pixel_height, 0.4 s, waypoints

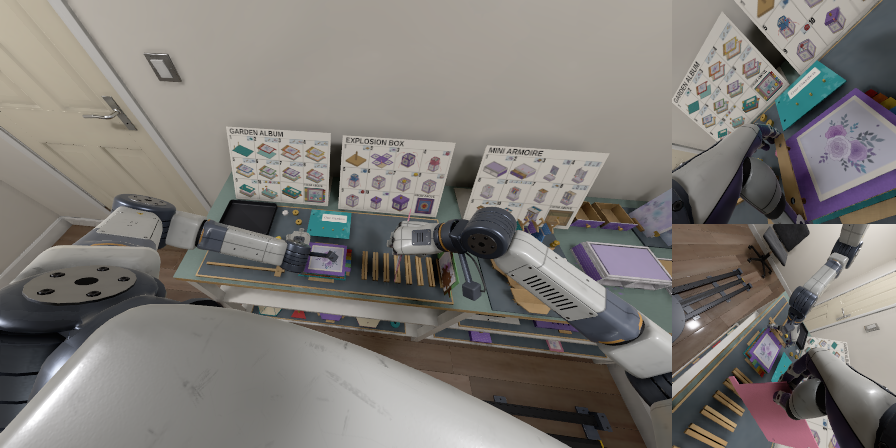R 173 518 279, 7 93 35, -99 3 12, 0, tips 17 42 124, 21 55 126, 5 54 125, -12 49 121, -28 50 109. L -119 711 373, -15 99 2, -1 2 -100, 96, tips 15 21 118, 21 -113 120, 4 -112 121, -12 -107 121, -28 -105 102. Base. Head 21 55. Camera 771, 0 82 58, 100 0 0

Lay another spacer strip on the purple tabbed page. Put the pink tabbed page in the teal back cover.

R401250253t503540475i499472485m500489494r500498499l500500500 L302253053t500497501i500505502m500500500r500500500l500500500
